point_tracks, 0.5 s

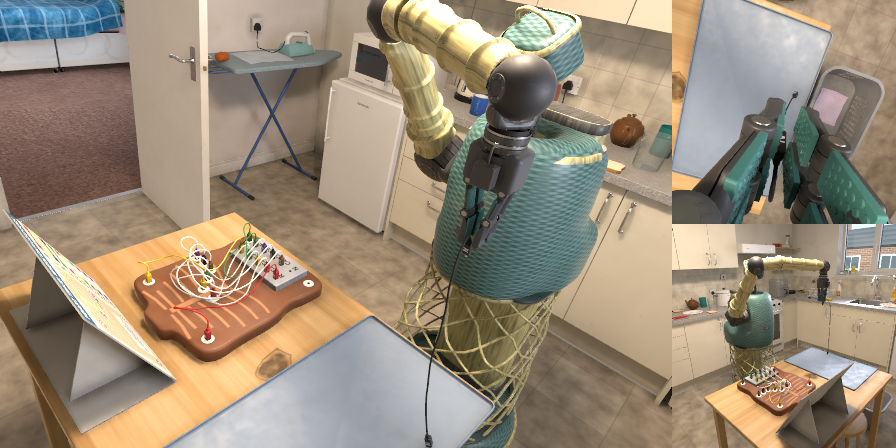R 227 10 766, -10 84 54, 73 43 -53, 11. Base. Camera 846, 12 -85 -51
0: (497.4, 161.4, 0.701)
1: (468.0, 224.9, 0.774)
2: (485.2, 233.3, 0.758)
base: (0.000, 0.000, 0.000)

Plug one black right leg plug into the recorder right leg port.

0: (520.7, 166.7, 0.686)
1: (490.8, 233.0, 0.755)
2: (502.5, 238.7, 0.744)
